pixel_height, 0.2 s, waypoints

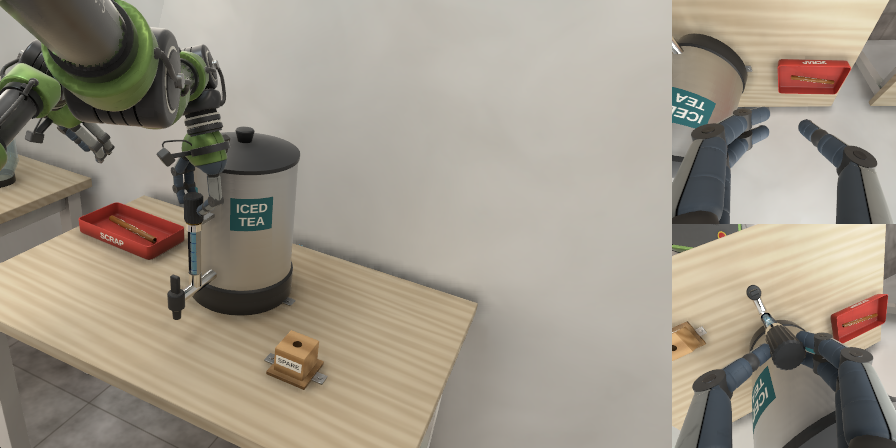R -214 448 915, -21 96 19, -72 -28 63, 25, tips 0 -21 144, 12 21 147, -12 20 146. L -443 416 1046, 25 84 48, -86 -4 51, 31, tips 0 25 145, 12 -24 146, -12 -24 147. Base. Camera 724, 4 46 89, 100 -10 0

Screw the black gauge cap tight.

R192200277503620502485t500527488i500477491m500480492 L092148308500500500499t500500500i500500500m500500500 B500500500
